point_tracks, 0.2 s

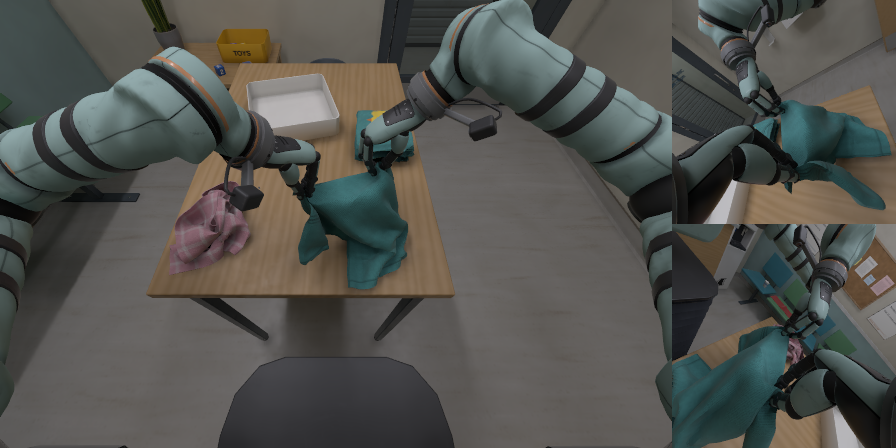R 71 -94 427, 0 53 85, -100 3 -3, 0, tips 13 34 104, 18 45 105, 2 42 105. L -52 -51 398, 0 54 84, -75 56 -35, 0, tips 13 -35 106, 19 -45 106, 4 -41 104. Base. Head 0 48. Camera 1318, 0 -54 -84
0: (390.5, 100.5, 0.325)
1: (382.8, 167.2, 0.427)
2: (371.0, 167.5, 0.426)
3: (0.013, 0.034, 0.104)
4: (0.018, 0.045, 0.105)
5: (0.002, 0.042, 0.105)
10: (290.8, 124.8, 0.296)
11: (297.0, 193.8, 0.394)
12: (307.1, 187.3, 0.401)
13: (0.013, -0.035, 0.106)
14: (0.019, -0.045, 0.106)
15: (0.004, -0.041, 0.104)
base: (0.000, 0.000, 0.000)
head: (0.001, 0.836)

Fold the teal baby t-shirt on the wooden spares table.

0: (397.5, 80.6, 0.300)
1: (388.3, 157.0, 0.401)
2: (375.7, 157.1, 0.401)
3: (0.017, 0.066, 0.085)
4: (0.016, 0.023, 0.093)
5: (0.005, 0.029, 0.098)
10: (283.1, 100.8, 0.276)
11: (290.5, 179.2, 0.374)
12: (302.3, 174.0, 0.380)
13: (0.018, -0.074, 0.083)
14: (0.014, -0.018, 0.091)
15: (0.004, -0.031, 0.098)
